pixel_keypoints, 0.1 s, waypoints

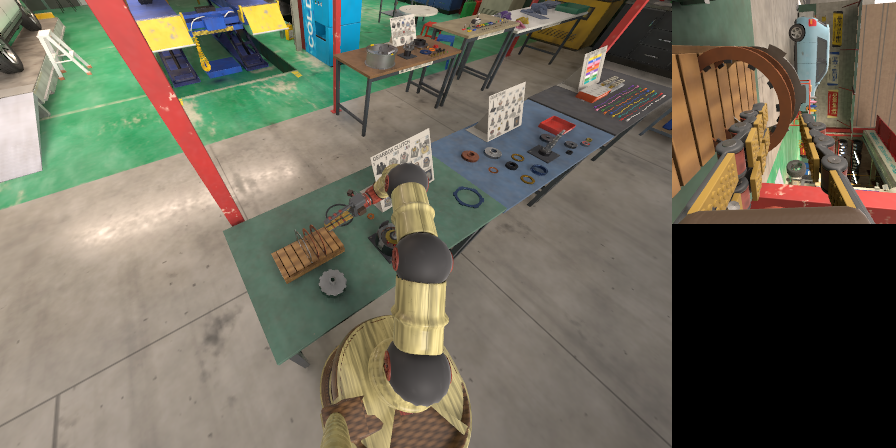R -27 -4 962, -83 53 -18, -14 -51 -85, 31. Base. Camera 935, 0 -59 -81

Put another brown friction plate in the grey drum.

R509488513486511501486499492 B500500500
